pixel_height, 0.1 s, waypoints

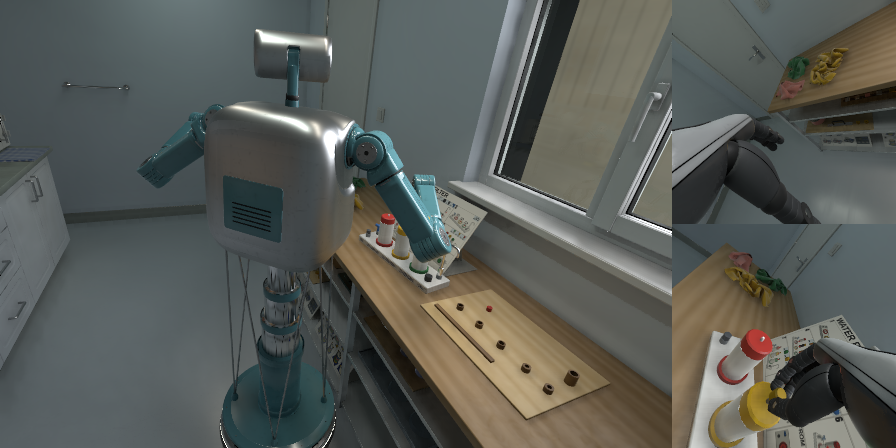R 325 551 1234, 1 100 5, 11 -6 99, 8, tips 14 36 124, 24 58 125, 5 59 125. L -442 460 1458, 0 100 0, -38 0 -92, 96, tips 15 12 123, 21 -106 124, 4 -106 125. Base. Camera 741, 4 43 90, 100 -8 0

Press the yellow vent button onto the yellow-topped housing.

R406220188500500500492t502516495i498490497m501493497 L224165281 B500500500
